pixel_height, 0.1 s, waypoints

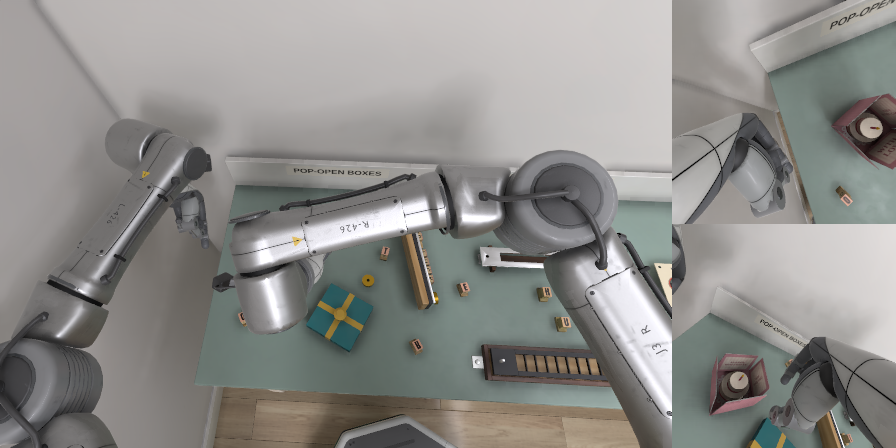R -58 638 247, 3 100 6, 30 -6 95, 21, tips 14 25 134, 17 76 135, 7 47 79, -11 43 71. L -270 668 303, 18 71 -69, 18 -71 -68, 0, tips 22 -47 87, 19 -52 134, 7 -47 80, -11 -44 72. Base. Camera 784, -1 89 46, 100 1 0

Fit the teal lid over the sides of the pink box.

R317275135498500500497t500501500i500499500m500500501r500500499 L202242116500499500500t500500500i500501500m500500500r501500500 B500500500
